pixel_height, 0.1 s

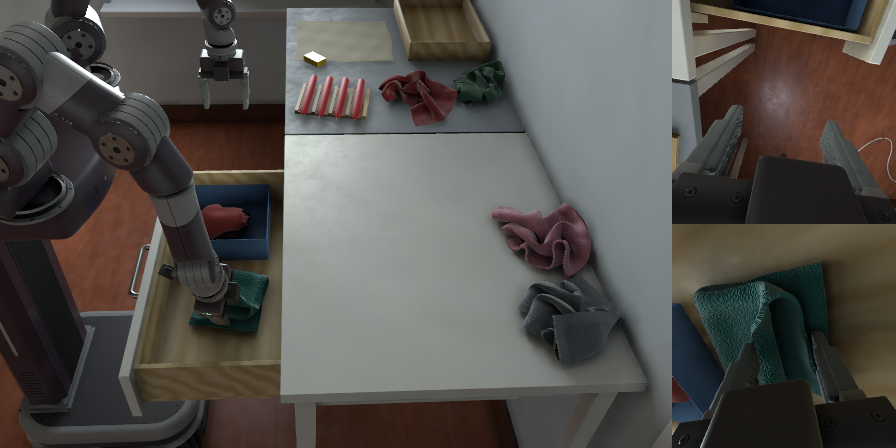R -203 976 817, 7 91 40, -13 41 -91, 55. L -241 780 1273, -2 100 -1, -100 -2 -3, 80. Base. Camera 1015, 1 67 74, 100 -2 0

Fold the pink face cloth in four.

R223304048495500500500 L225101235 B500500500
